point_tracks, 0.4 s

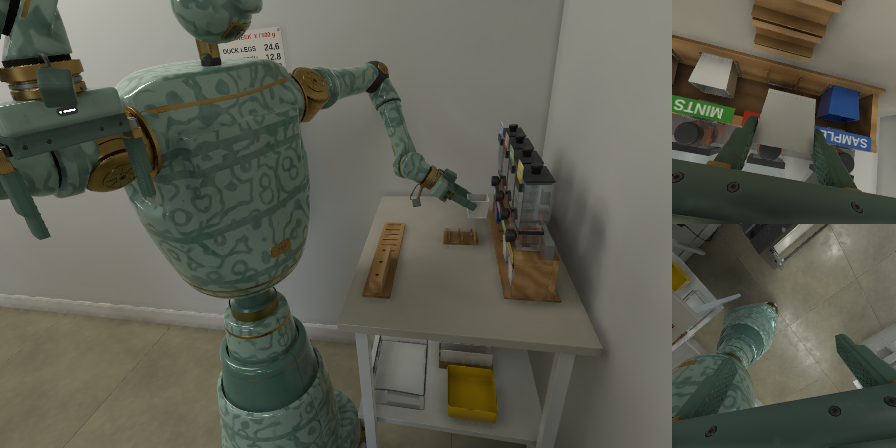R -274 -22 449, 10 89 45, -61 41 -68, 110. L 393 -66 1142, 87 49 4, 23 -46 86, 57. Base. Camera 610, -10 -89 -45
0: (51.6, 95.4, 0.395)
1: (148.8, 184.1, 0.493)
2: (31.8, 227.6, 0.405)
10: (434.4, 179.8, 1.138)
11: (468.9, 194.9, 1.175)
12: (470.8, 205.8, 1.109)
base: (0.000, 0.000, 0.000)

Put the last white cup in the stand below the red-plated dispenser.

0: (51.8, 95.4, 0.395)
1: (149.0, 184.2, 0.493)
2: (32.0, 227.7, 0.405)
10: (439.1, 189.8, 1.145)
11: (473.8, 205.1, 1.178)
12: (475.2, 215.7, 1.116)
